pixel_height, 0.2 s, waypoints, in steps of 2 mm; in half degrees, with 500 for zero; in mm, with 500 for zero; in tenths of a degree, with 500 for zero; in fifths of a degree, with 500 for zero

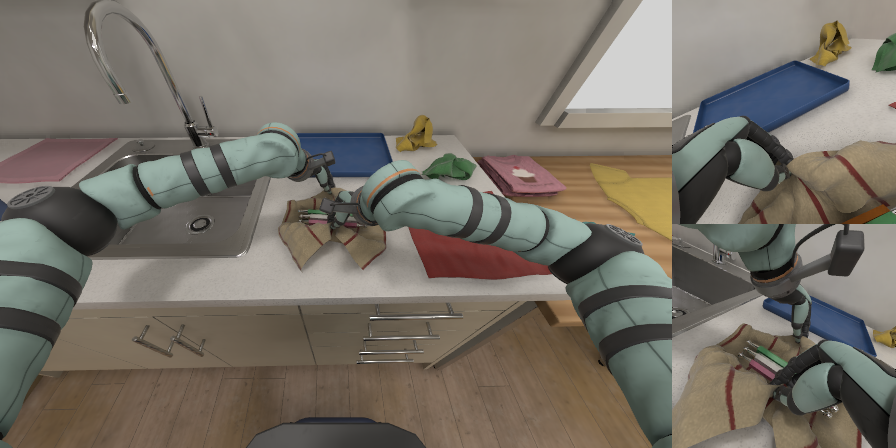R -7 344 314, -42 91 -2, -1 1 100, 0, tips 11 40 102, 19 44 105, 3 46 105. L -10 355 442, 45 89 -5, -2 -5 -100, 0, tips 6 -41 101, 17 -39 103, 4 -48 107. Base. Head 0 35. Camera 1294, 0 73 68, 100 0 0

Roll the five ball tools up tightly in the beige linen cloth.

R332225473499499499500t505522487i497482490m501490495 L331188470498501499500t508493498i500501499m500508496 B500500500
